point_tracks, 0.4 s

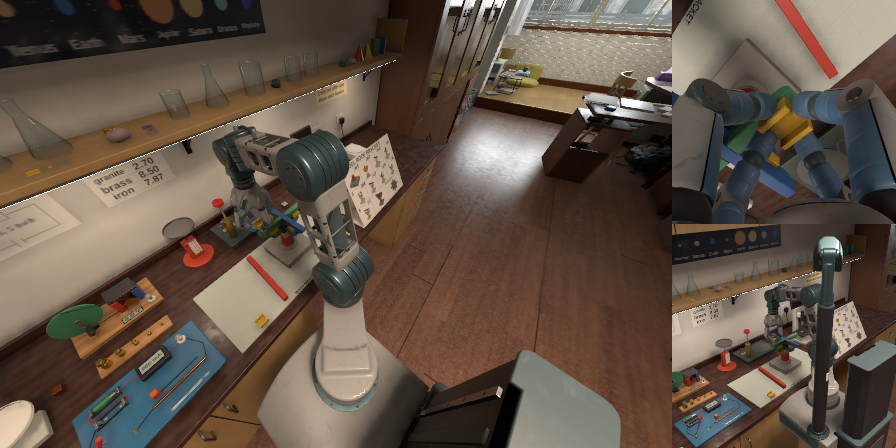R -255 -2 742, 0 69 72, -79 -44 42, 25, tips 0 -21 156, 22 0 156, 0 23 157, -22 0 157. Base. Camera 778, 0 -69 -72
0: (247.9, 194.0, 0.656)
1: (262.4, 225.6, 0.733)
2: (253.6, 219.6, 0.752)
3: (0.000, -0.021, 0.156)
4: (0.022, 0.000, 0.156)
5: (0.000, 0.023, 0.157)
6: (-0.022, 0.000, 0.157)
base: (0.000, 0.000, 0.000)

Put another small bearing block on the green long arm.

0: (248.5, 194.9, 0.659)
1: (261.4, 225.1, 0.740)
2: (255.5, 221.1, 0.752)
3: (0.000, 0.001, 0.142)
4: (-0.015, 0.000, 0.131)
5: (0.000, -0.014, 0.132)
6: (0.016, 0.000, 0.130)
